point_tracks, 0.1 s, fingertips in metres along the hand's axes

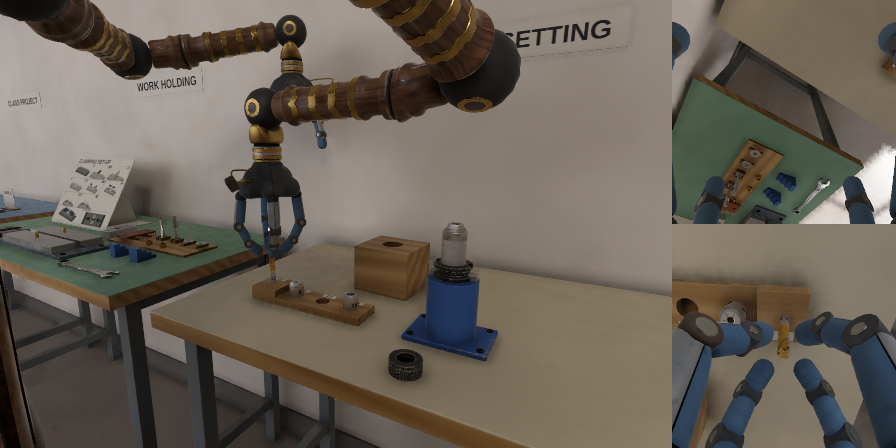R -139 47 846, 1 98 20, -29 -19 94, 35, tips 0 -27 179, 27 0 179, 0 27 179, -28 0 179. L -115 -225 1090, 1 98 21, 72 14 -68, 195, tips 0 110 179, 110 0 179, 0 -110 179, -110 0 179. Camera 336, -1 -98 -21
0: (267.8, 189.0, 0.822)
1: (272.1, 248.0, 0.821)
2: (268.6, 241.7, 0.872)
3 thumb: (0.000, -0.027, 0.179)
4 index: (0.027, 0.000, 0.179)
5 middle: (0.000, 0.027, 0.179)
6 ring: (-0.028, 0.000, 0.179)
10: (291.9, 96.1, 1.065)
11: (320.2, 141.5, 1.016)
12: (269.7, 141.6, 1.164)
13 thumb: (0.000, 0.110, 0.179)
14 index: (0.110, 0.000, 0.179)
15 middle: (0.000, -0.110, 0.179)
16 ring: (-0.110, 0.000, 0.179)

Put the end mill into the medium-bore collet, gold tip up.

0: (268.3, 201.3, 0.827)
1: (272.0, 258.7, 0.835)
2: (269.7, 254.1, 0.869)
3 thumb: (0.000, -0.017, 0.179)
4 index: (0.017, 0.000, 0.179)
5 middle: (0.000, 0.018, 0.179)
6 ring: (-0.019, 0.000, 0.179)
10: (291.9, 96.1, 1.065)
11: (320.2, 141.5, 1.016)
12: (269.7, 141.5, 1.163)
